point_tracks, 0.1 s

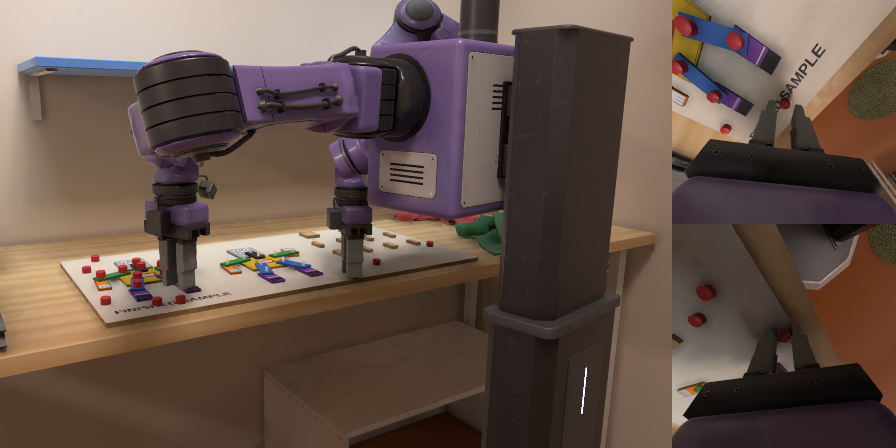R 29 83 1112, -1 98 19, 22 19 -96, 24. L -249 87 945, -1 98 19, 85 11 -52, 24. Base. Camera 321, 1 -98 -19
0: (351.9, 204.1, 1.089)
1: (347.8, 264.6, 1.133)
2: (353.6, 270.9, 1.091)
10: (175.0, 202.9, 0.922)
11: (187.8, 280.0, 0.934)
12: (168.2, 275.5, 0.956)
base: (0.000, 0.000, 0.000)

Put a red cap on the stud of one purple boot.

0: (351.9, 204.8, 1.089)
1: (349.3, 267.0, 1.122)
2: (352.0, 269.9, 1.102)
10: (174.9, 202.9, 0.921)
11: (187.7, 280.1, 0.933)
12: (168.1, 275.6, 0.956)
